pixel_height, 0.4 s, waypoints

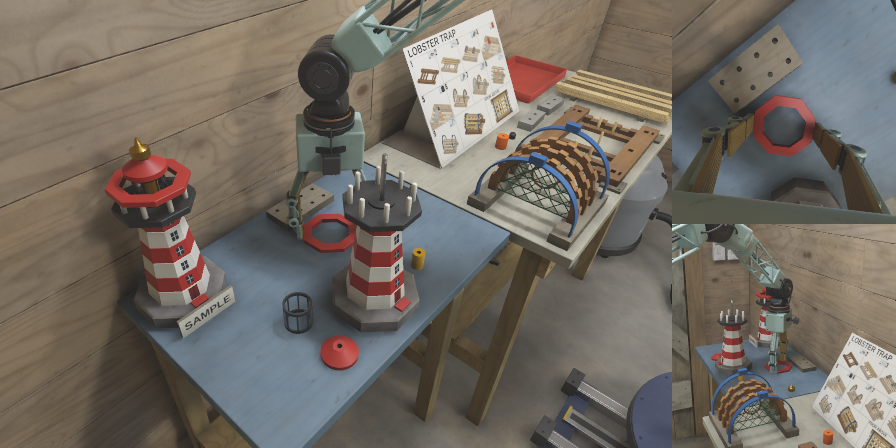R -11 643 763, 0 100 0, 100 0 7, 113. Camera 664, 0 64 77, 100 0 0

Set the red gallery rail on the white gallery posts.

R335171176500500500476
